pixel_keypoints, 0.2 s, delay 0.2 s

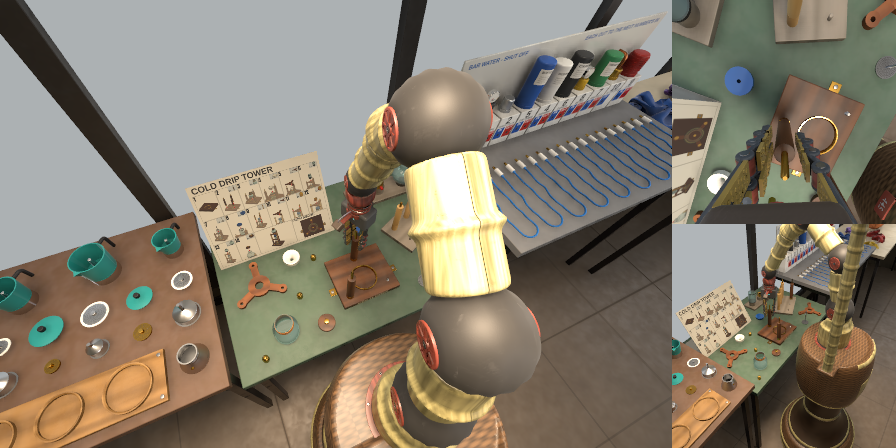R 62 54 976, 0 58 82, 73 56 -40, 32. Base. Head -23 55. Camera 961, 0 -57 -82

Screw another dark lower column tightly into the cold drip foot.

R521491499510524489527524510 B500500500
